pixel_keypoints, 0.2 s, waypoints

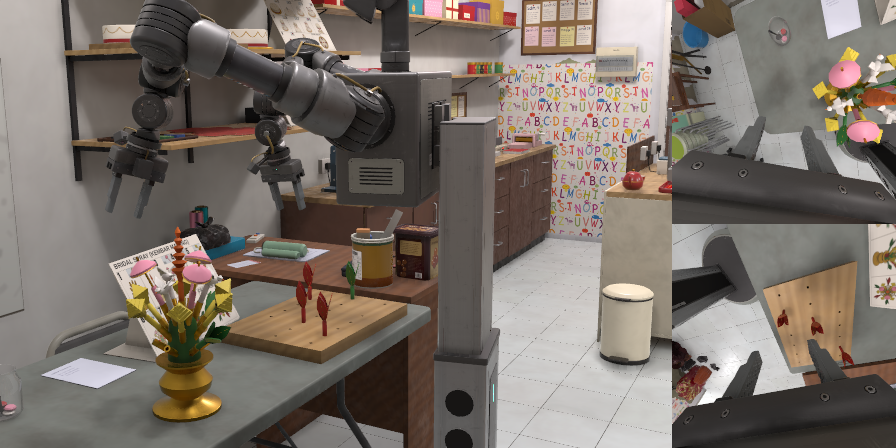R -121 -51 2112, 22 93 31, -81 0 59, 64. L -433 -31 1626, -31 94 11, 79 19 58, 51. Base. Camera 769, -2 -98 -19

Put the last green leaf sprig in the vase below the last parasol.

R443407500 L305393500305481500273471500 B500500446
